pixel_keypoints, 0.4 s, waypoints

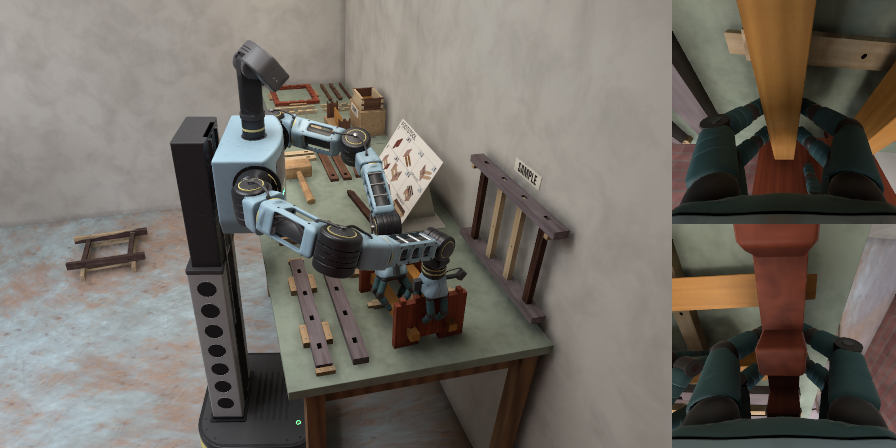R 245 237 1367, 1 86 51, 29 49 -82, 11, tips 18 -12 129, 19 15 130, -19 15 130, -19 -12 130. L 161 219 1450, 10 97 22, 95 -16 26, 23, tips 19 18 130, 19 -21 131, -19 -20 131, -19 19 130. Base. Camera 1010, 0 -85 -53

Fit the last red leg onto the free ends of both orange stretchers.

R594577502588627500591634507t500525485i500461473m500460473r500536473 L554554498562614496552618499t499474487i500540476m500540475r500462477 B500500500
